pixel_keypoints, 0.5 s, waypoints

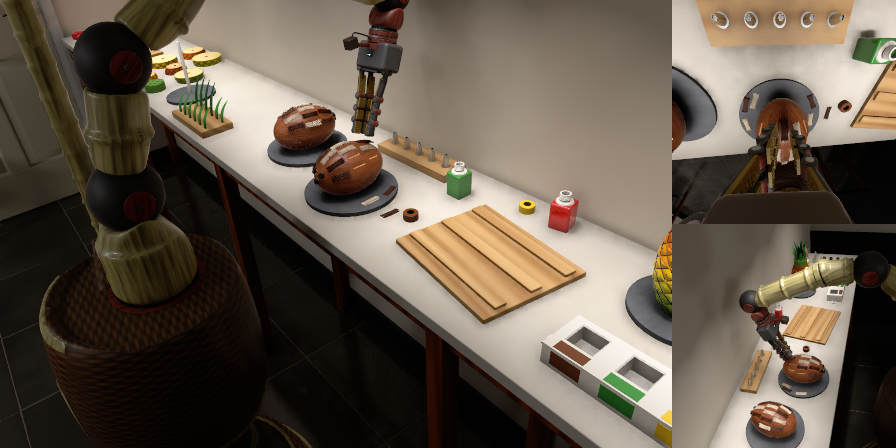R 67 -217 1243, -17 95 27, 59 32 -74, 19. Base. Camera 1510, -11 -83 -55

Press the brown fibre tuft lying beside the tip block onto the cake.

R539272499524351499534356499 B500500500
